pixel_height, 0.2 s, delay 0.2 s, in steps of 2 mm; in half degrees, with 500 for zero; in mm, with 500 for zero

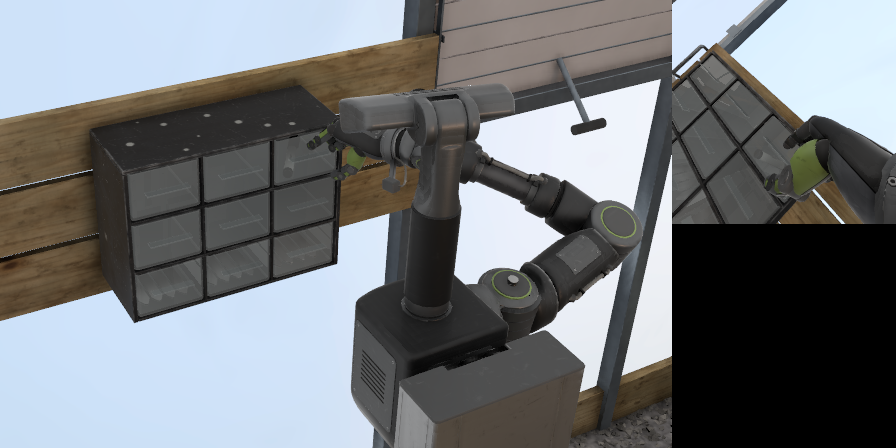R 15 930 1658, -51 79 34, -66 -62 43, 32, tips 16 18 113, 17 82 113, 7 50 71, -12 46 63, -26 44 58. Camera 2187, 2 54 84, 100 -4 0

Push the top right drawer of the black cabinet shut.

R323156629500500500501t500500500i500500500m500500500r500499499l500500500
